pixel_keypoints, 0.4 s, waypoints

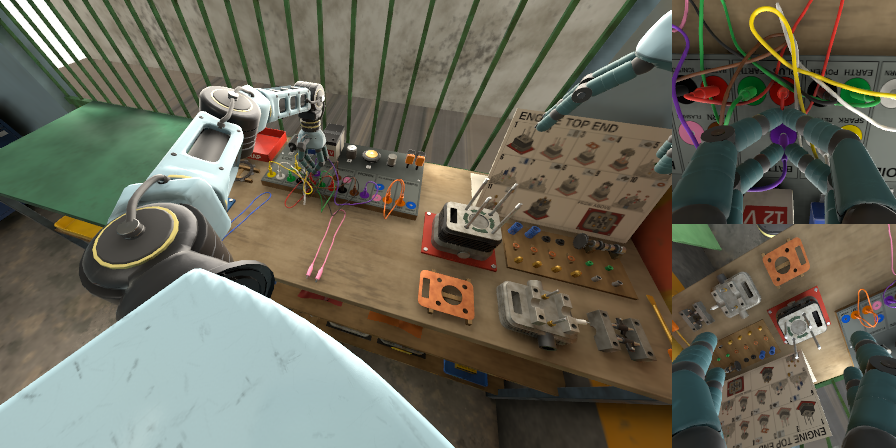R 354 -117 301, 0 59 81, -74 -55 40, 112, tips 19 -66 131, 19 66 131, -19 66 131, -19 -66 131. L -76 -192 780, -1 70 71, -96 -21 20, 0, tips 18 5 130, 19 -7 131, -19 -8 130, -19 9 130. Base. Head 43 54. Camera 1400, 0 -59 -81

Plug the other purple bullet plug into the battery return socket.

R873184516828395510709338510 L475364502474416499480417499t500496498i500508497m500508497r500492498 B500500500
